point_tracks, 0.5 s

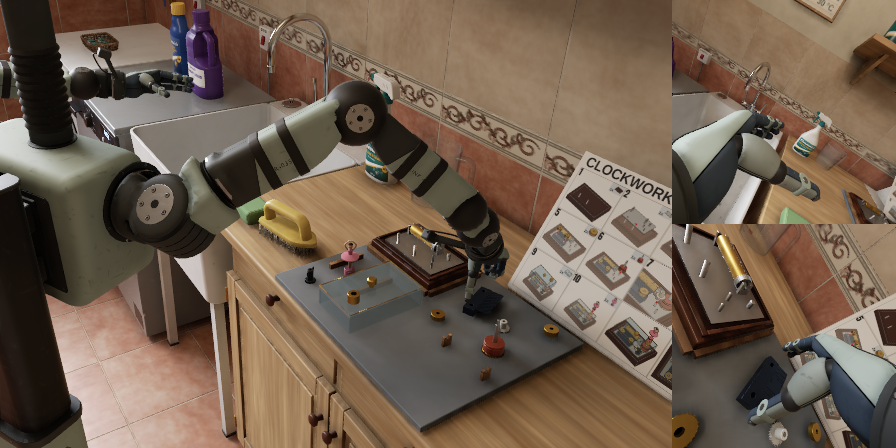R 268 111 1205, -3 86 51, 59 -40 70, 81, tips 12 -11 103, 20 89 104, 6 89 105, -9 33 55. L -356 -307 1461, 93 32 -19, -33 47 -82, 81, tips 13 10 103, 18 -89 104, 3 -89 105, -11 -90 102. Base. Camera 761, 3 -86 -51
0: (489.5, 227.7, 1.143)
1: (467.4, 295.9, 1.170)
2: (491.1, 270.9, 1.240)
3: (0.012, -0.011, 0.103)
4: (0.020, 0.089, 0.104)
5: (0.006, 0.089, 0.105)
6: (-0.009, 0.033, 0.055)
10: (130.5, 71.9, 1.484)
11: (164.6, 93.4, 1.420)
12: (188.3, 80.1, 1.502)
13: (0.013, 0.010, 0.103)
14: (0.018, -0.089, 0.104)
15: (0.003, -0.089, 0.105)
16: (-0.011, -0.090, 0.102)
base: (0.000, 0.000, 0.000)

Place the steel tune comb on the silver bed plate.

0: (487.1, 243.4, 1.160)
1: (465.4, 310.4, 1.186)
2: (488.4, 284.8, 1.257)
4: (0.020, 0.088, 0.105)
10: (130.7, 71.9, 1.484)
11: (164.7, 93.4, 1.420)
12: (188.5, 80.2, 1.502)
